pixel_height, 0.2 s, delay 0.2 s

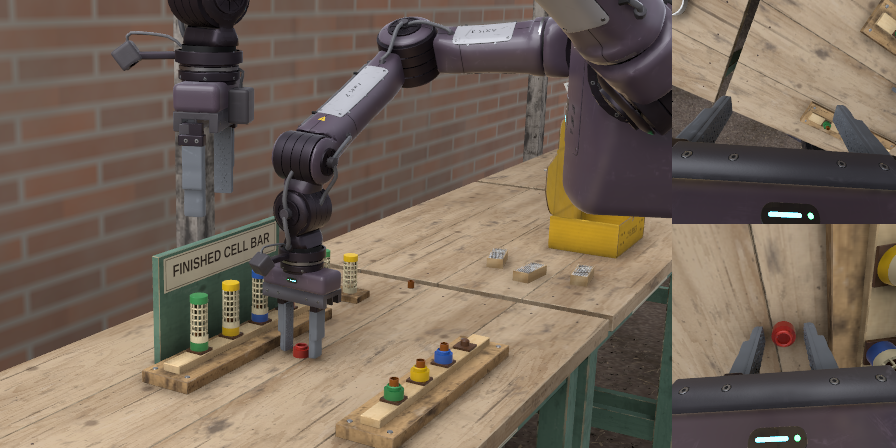R -40 533 1417, 0 100 0, -82 0 57, 42. L -130 227 1058, 0 100 0, 13 0 99, 110. Base. Camera 549, 1 24 97, 100 -2 0

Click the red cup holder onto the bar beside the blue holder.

R300344017501500500460 L209192322 B500500500
